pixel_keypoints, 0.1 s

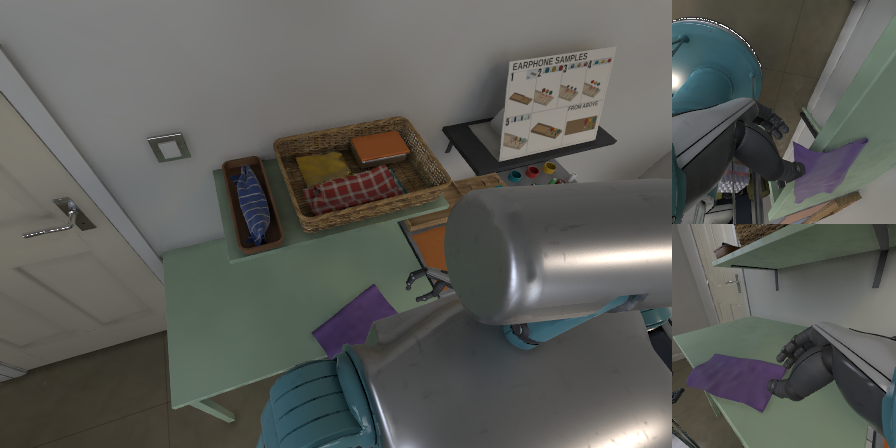R 252 220 1071, -70 65 29, -61 -76 24, 30, tips 15 24 124, 21 70 125, 4 69 125. L -11 467 1030, 25 -78 57, 2 -59 -81, 53, tips 15 -13 124, 21 -81 125, 4 -81 126. Base. Camera 1095, 6 -58 -81

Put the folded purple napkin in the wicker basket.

R606566500581608501573593499t500500500i500499500m500500500 L485782506496714502495724509t500500500i500500500m500500500 B500500500
